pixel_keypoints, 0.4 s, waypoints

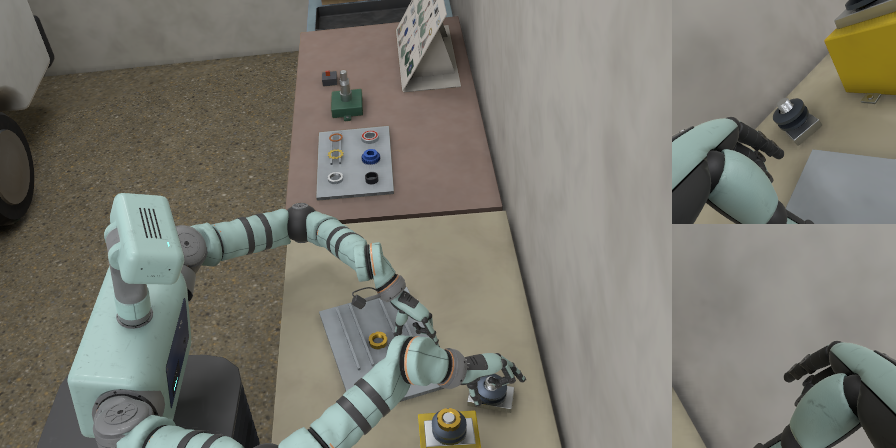R 283 287 1355, 45 69 56, 87 -49 -10, 51, tips 12 -4 105, 13 83 105, 6 37 62. L 173 250 1660, 12 89 44, -90 -9 42, 51, tips 12 4 105, 12 -82 106, 5 -37 62. Base. Camera 1383, -12 -74 -66

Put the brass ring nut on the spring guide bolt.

R637682500642759500680729500t500500500i500500500m500500500 L534595520526638539550664530t500500500i500500500m500500500 B500500500
